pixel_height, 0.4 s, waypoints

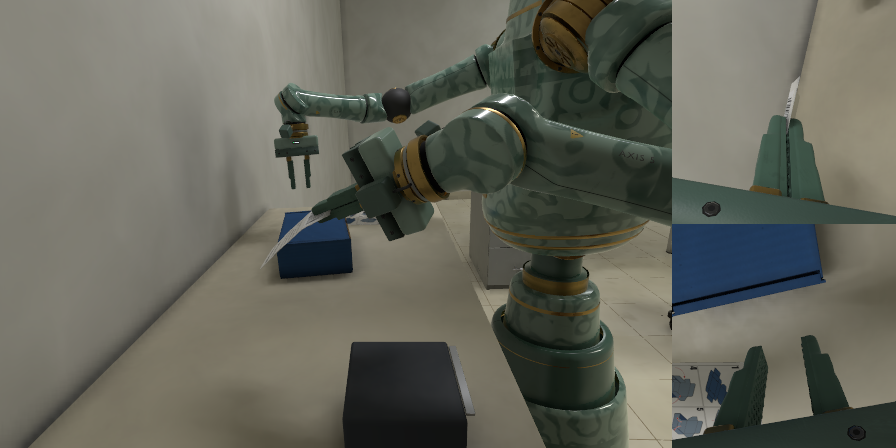R -109 211 1028, 1 99 -14, -100 1 -6, 28. L -23 134 477, -79 39 48, 42 91 -4, 0. Base. Camera 349, -2 30 95, 100 7 0

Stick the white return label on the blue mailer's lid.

R300183138 L283177232500494500499 B500500500
